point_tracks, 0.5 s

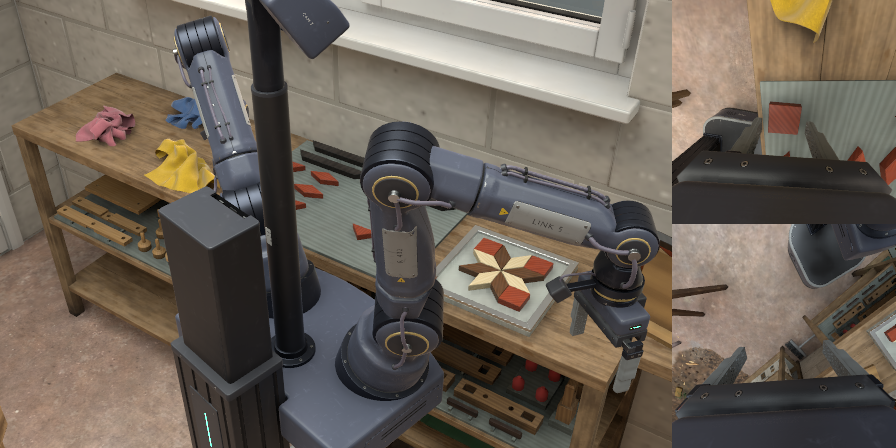R 387 192 1185, 2 80 59, -29 -56 77, 110. L -237 -75 1992, 2 80 59, 65 -46 60, 62. Base. Camera 1174, -3 -80 -60
0: (613.0, 292.2, 1.114)
1: (622.8, 385.4, 1.135)
2: (575.1, 324.4, 1.236)
10: (234.2, 151.0, 1.920)
11: (250.8, 185.4, 2.016)
12: (226.9, 199.9, 1.967)
base: (0.000, 0.000, 0.000)

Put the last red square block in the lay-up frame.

0: (613.1, 292.3, 1.114)
1: (622.8, 385.5, 1.135)
2: (575.1, 324.3, 1.236)
10: (234.9, 157.3, 1.931)
11: (251.4, 191.2, 2.026)
12: (227.6, 205.8, 1.977)
